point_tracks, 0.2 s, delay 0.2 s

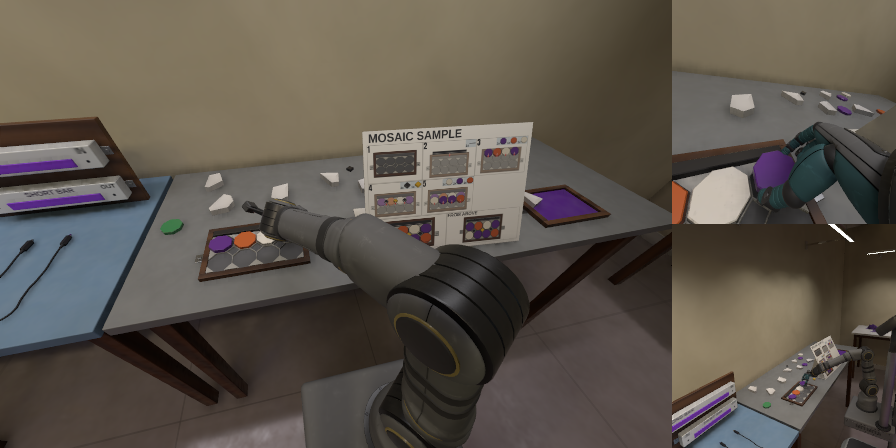R -125 9 650, -40 46 80, 55 -58 60, 33, tips 12 8 105, 13 69 106, 5 37 53. Base. Head -12 44. Camera 1345, 0 -72 -69
0: (300.9, 202.9, 0.554)
1: (281.3, 232.4, 0.633)
2: (294.6, 220.7, 0.666)
3: (0.012, 0.008, 0.105)
4: (0.013, 0.069, 0.106)
5: (0.005, 0.037, 0.053)
base: (0.000, 0.000, 0.000)
head: (-0.211, 0.766)

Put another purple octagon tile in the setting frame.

0: (301.5, 207.5, 0.565)
1: (284.1, 234.4, 0.649)
2: (293.6, 226.1, 0.672)
3: (0.013, 0.018, 0.104)
4: (0.014, 0.059, 0.105)
5: (0.005, 0.038, 0.053)
